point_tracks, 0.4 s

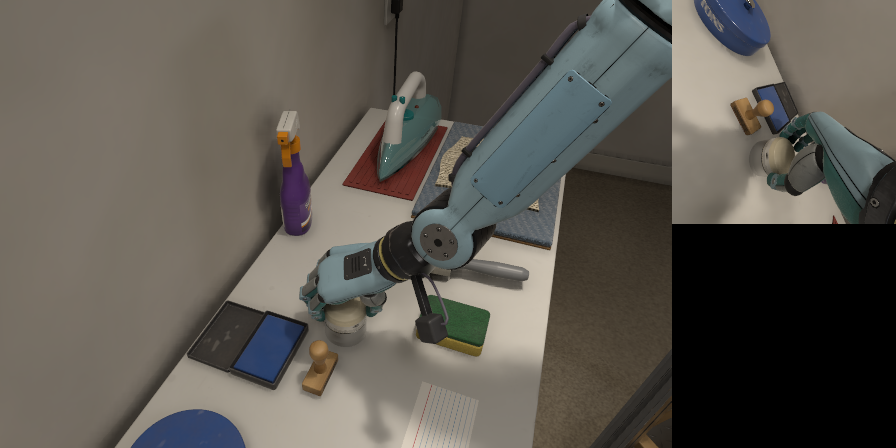R 14 122 706, 0 51 86, -100 0 0, 55, tips 14 12 124, 21 82 125, 4 83 125, -12 75 122, -28 78 109. Camera 608, -3 -76 -65
0: (346.3, 273.2, 0.603)
1: (371.1, 309.1, 0.706)
2: (318.2, 309.2, 0.706)
3: (0.014, 0.012, 0.124)
4: (0.021, 0.082, 0.125)
5: (0.004, 0.083, 0.125)
6: (-0.012, 0.075, 0.122)
7: (-0.028, 0.078, 0.109)

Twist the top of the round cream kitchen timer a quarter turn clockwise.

0: (341.5, 264.6, 0.612)
1: (365.0, 314.3, 0.702)
2: (324.3, 305.7, 0.713)
3: (0.017, 0.036, 0.120)
4: (0.020, 0.067, 0.123)
5: (0.005, 0.075, 0.124)
6: (-0.012, 0.076, 0.122)
